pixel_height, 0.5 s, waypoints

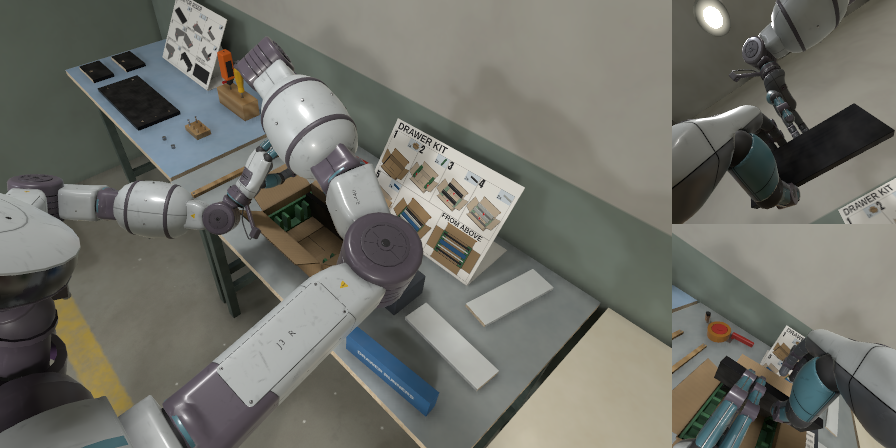R -62 633 922, 0 100 0, 75 0 66, 46, tips 21 25 153, 30 91 154, 6 91 154. L -102 702 952, 79 1 62, -3 100 2, 68, tips 21 -13 153, 30 -101 154, 6 -102 154. Base. Camera 1009, 0 71 70, 100 0 0

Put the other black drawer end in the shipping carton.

R312149336502503502473t501515500i500485500m500485500 L296151307500500501485t503468495i499521497m500511498 B500499500
